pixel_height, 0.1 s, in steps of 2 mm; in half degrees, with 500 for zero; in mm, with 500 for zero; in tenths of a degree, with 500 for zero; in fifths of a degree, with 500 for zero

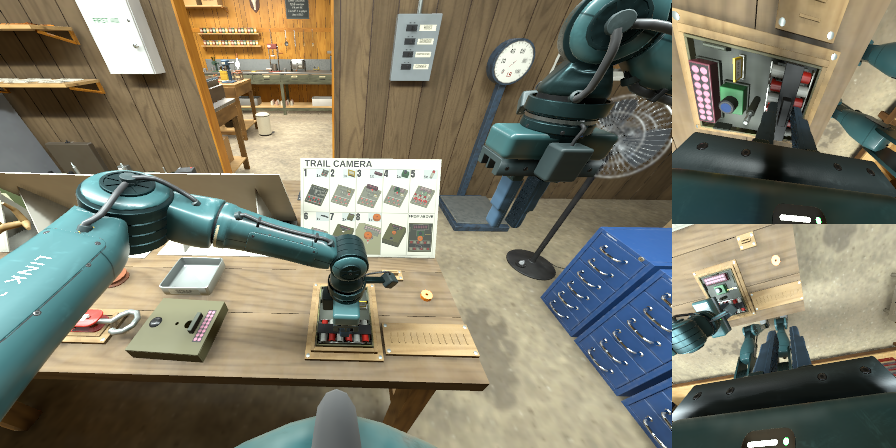R 239 196 273, -1 100 0, 100 1 -3, 17. L 19 492 281, 0 100 0, -3 0 -100, 20. Base. Head 0 37. Camera 1399, 0 61 80, 100 0 0

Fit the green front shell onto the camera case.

R504216602 L344323456500500500506 B500500500 E501500
